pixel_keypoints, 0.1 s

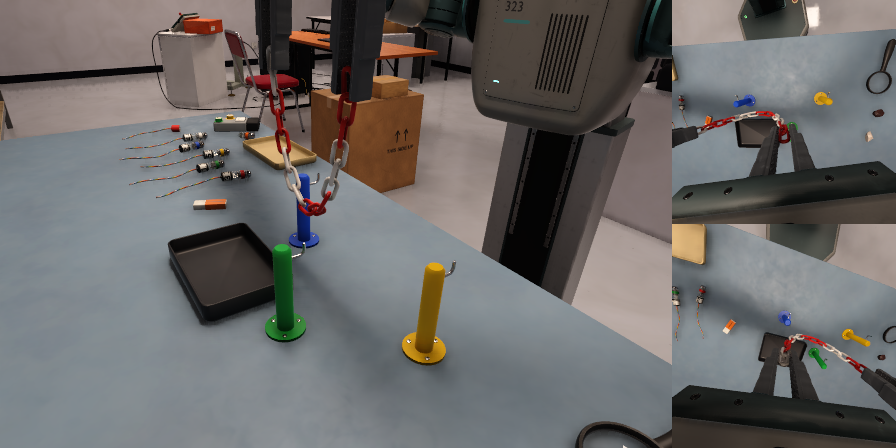R -86 -228 615, -3 94 35, 64 29 -71, 20. L 17 -149 475, -6 84 54, 62 45 -64, 20. Camera 386, 2 -88 -48

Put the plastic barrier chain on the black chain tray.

R407136496403274482415274490 L468134544471314548453301535
